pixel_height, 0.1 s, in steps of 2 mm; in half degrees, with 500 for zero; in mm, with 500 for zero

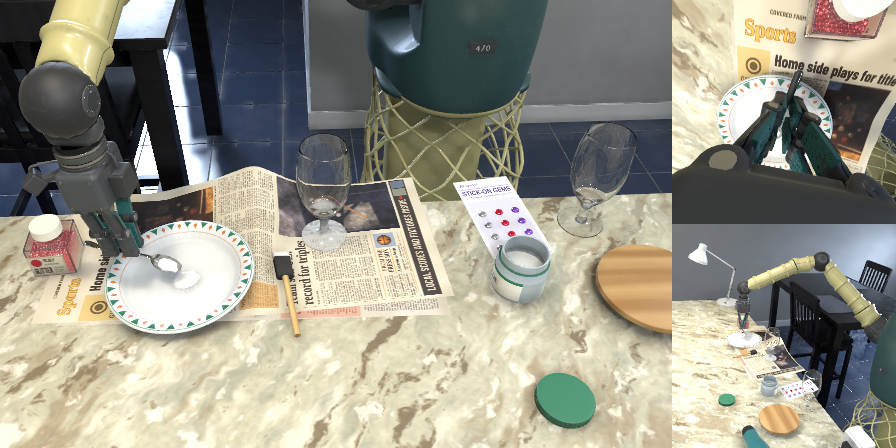R -301 625 627, 8 100 -1, 9 0 100, 7. Camera 1612, 0 68 73, 100 -1 0

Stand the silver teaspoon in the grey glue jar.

R133233501502500532493
